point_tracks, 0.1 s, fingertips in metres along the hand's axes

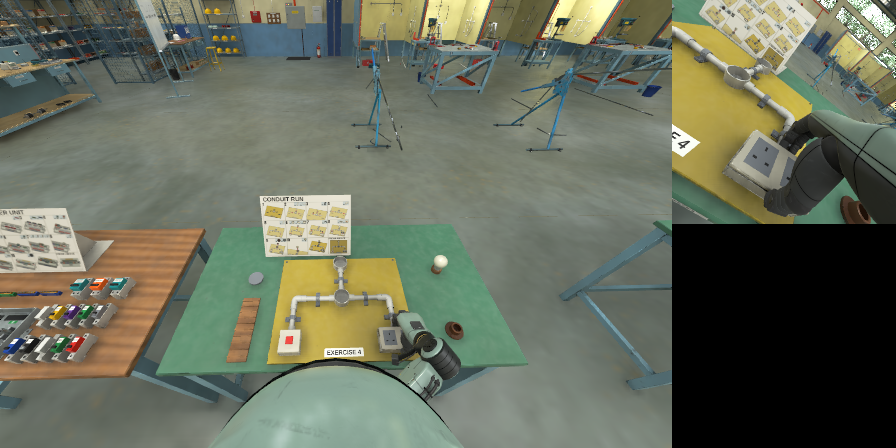R 230 400 794, -1 70 71, -2 -71 70, 69, tips 19 12 149, 31 100 150, 8 101 150, -13 52 67. Base. Head 0 45. Camera 891, 0 -71 -71
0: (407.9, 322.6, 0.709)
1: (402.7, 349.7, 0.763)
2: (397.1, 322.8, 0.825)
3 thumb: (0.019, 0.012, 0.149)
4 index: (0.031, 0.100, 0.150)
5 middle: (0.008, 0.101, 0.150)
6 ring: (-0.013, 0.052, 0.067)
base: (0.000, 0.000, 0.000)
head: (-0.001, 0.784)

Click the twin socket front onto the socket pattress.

0: (407.3, 323.6, 0.714)
1: (401.7, 348.0, 0.774)
2: (397.1, 325.8, 0.826)
3 thumb: (0.020, 0.037, 0.146)
4 index: (0.029, 0.088, 0.149)
5 middle: (0.008, 0.088, 0.148)
